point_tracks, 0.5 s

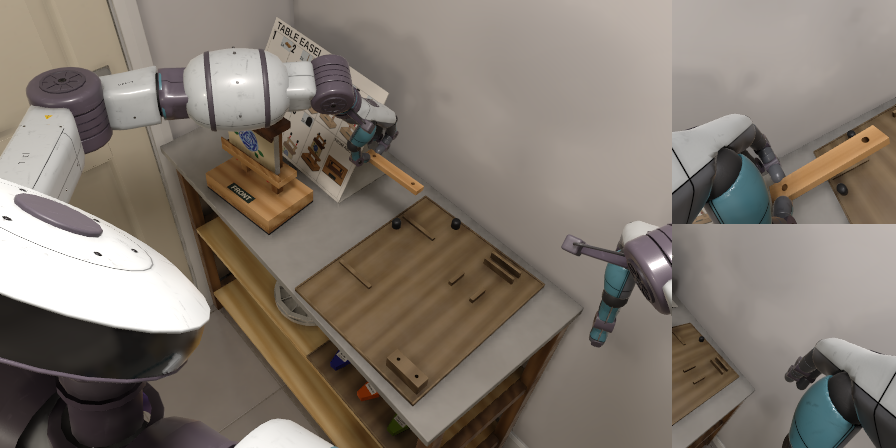R 382 98 845, 0 65 76, 52 -65 55, 119, tips 21 -14 152, 30 130 154, 6 130 155. L 75 -143 1322, -5 69 72, -71 48 -51, 8, tips 24 -37 133, 27 -76 136, 9 -55 79. Base. Camera 1129, 0 -65 -76
0: (646.8, 239.3, 0.754)
1: (599.0, 332.0, 0.807)
2: (626.0, 259.5, 0.884)
3: (0.021, -0.014, 0.152)
4: (0.030, 0.130, 0.154)
5: (0.006, 0.130, 0.155)
10: (375.4, 110.6, 1.235)
11: (365.3, 159.1, 1.315)
12: (374.1, 153.6, 1.329)
13: (0.024, -0.037, 0.133)
14: (0.027, -0.076, 0.136)
15: (0.009, -0.055, 0.079)
base: (0.000, 0.000, 0.000)

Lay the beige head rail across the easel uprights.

0: (646.3, 239.7, 0.754)
1: (598.7, 332.4, 0.807)
2: (625.7, 260.0, 0.884)
10: (328.0, 64.8, 1.215)
11: (321.3, 116.5, 1.296)
12: (328.1, 112.9, 1.306)
13: (0.025, -0.046, 0.129)
14: (0.028, -0.066, 0.131)
